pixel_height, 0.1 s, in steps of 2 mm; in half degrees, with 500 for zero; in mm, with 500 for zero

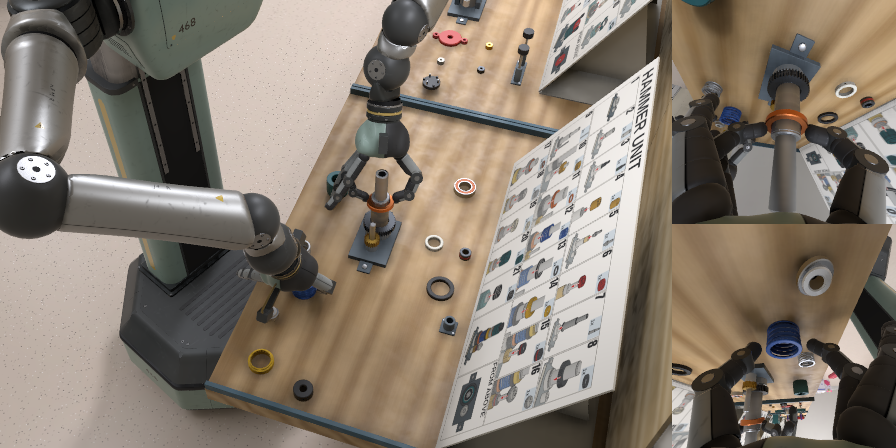R -63 1111 766, 15 91 38, -93 -1 38, 52, tips 0 -36 145, 23 102 129, 0 34 147, -23 103 129. L 70 1052 893, -4 87 -49, 100 2 -5, 39, tips 0 32 130, 23 -78 145, 0 -25 131, -23 -84 143. Camera 1945, 0 78 62, 100 0 0

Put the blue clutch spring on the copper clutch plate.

R301280417500500500501t500500500i500500500m500500500r500500500 L379203442487500500485t500483492i500500500m500526486r500496497
